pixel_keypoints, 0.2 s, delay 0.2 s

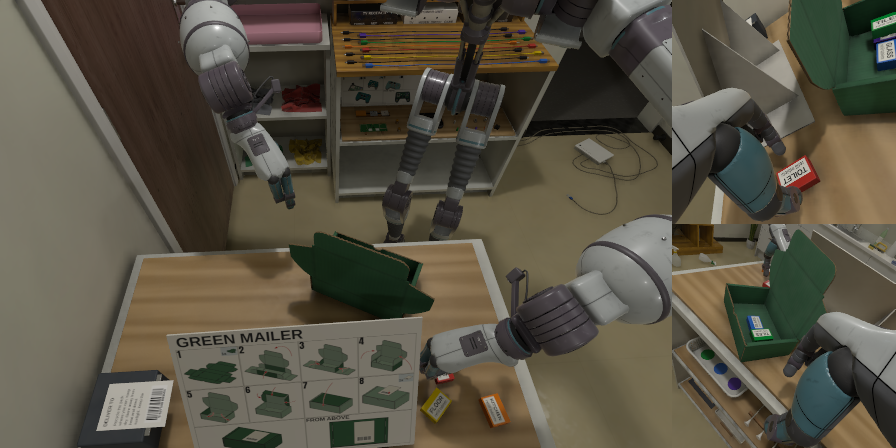R -123 -76 885, 12 55 83, 43 72 -54, 36, tips 21 19 153, 22 97 155, 9 55 93. L 211 276 748, 0 60 80, 98 -14 10, 29, tips 22 -24 153, 22 -92 155, 9 -54 93. Base. Camera 818, 1 -61 -79

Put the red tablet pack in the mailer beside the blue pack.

R433396500443439498450460502t500500500i500500500m500500500 L617684530613712526593718526t500496500i500506500m500500499 B500500500
